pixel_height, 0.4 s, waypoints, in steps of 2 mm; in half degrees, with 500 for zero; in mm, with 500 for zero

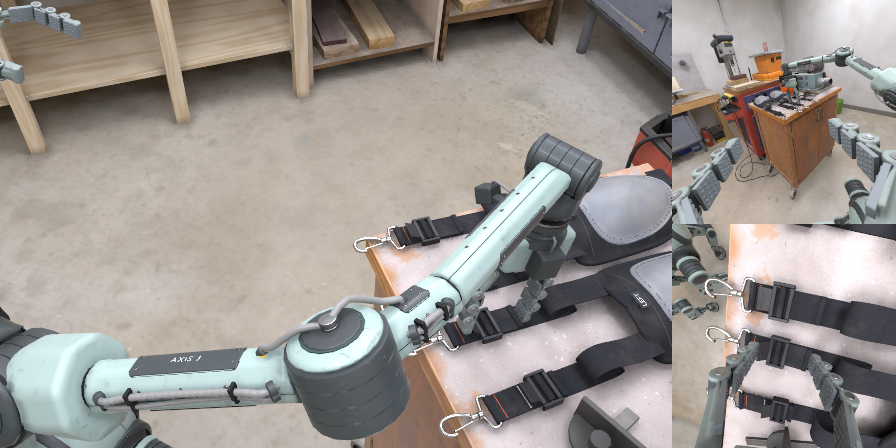R 205 734 519, -13 99 -8, 94 15 31, 73. L -388 532 812, 92 16 -35, -34 -7 -94, 116. Camera 1574, 0 73 68, 100 0 0

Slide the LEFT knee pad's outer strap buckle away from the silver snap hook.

R498313419501500497487 L051051521
